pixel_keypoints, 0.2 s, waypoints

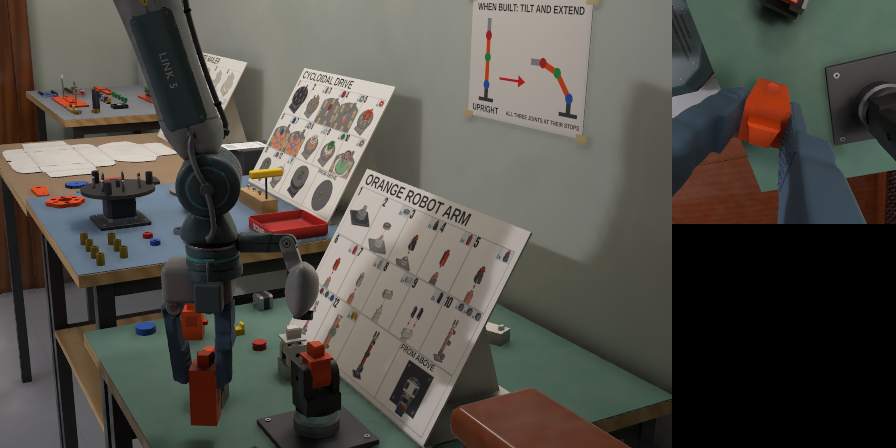R -148 188 1073, 0 96 28, 100 1 -4, 32. Base. Camera 567, 0 -96 -27

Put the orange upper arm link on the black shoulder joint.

R392544496387682493403679499 B500500500
